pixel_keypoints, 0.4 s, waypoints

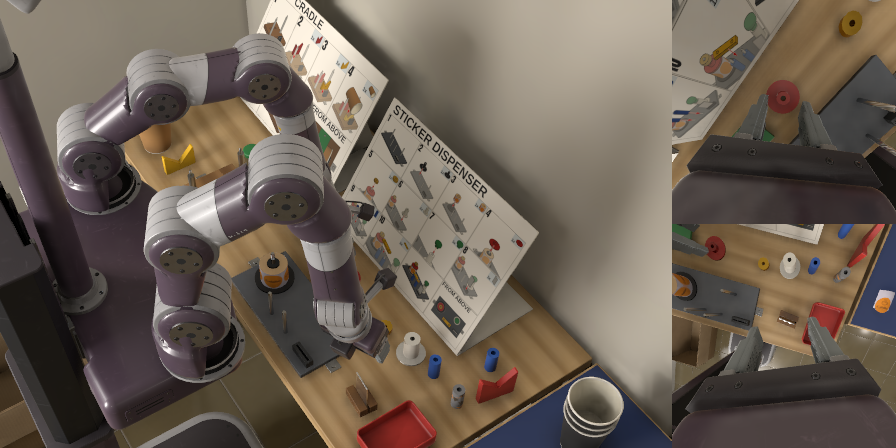R 45 197 1536, 17 37 91, 85 40 -33, 64. L 12 71 1835, 27 72 64, -46 68 -57, 44. Base. Camera 1504, -1 -65 -76

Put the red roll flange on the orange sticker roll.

R519654501509667501553702500 L488486500497569500512535500 B500500500
